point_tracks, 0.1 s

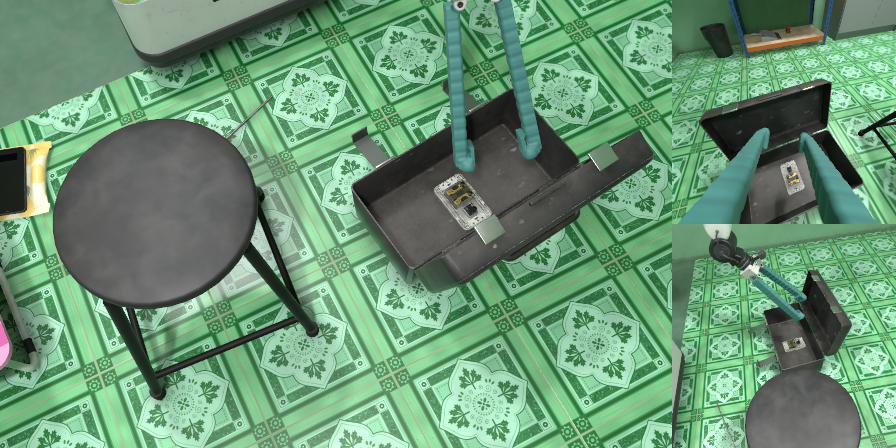R 269 -124 1160, 23 85 48, -97 20 12, 78. Camera 1315, -4 -39 -92
0: (486.2, 81.5, 1.103)
1: (524.8, 142.7, 1.154)
2: (466.5, 155.3, 1.166)

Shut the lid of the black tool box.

0: (499.3, 77.9, 1.072)
1: (536.2, 144.9, 1.117)
2: (474.7, 151.8, 1.140)
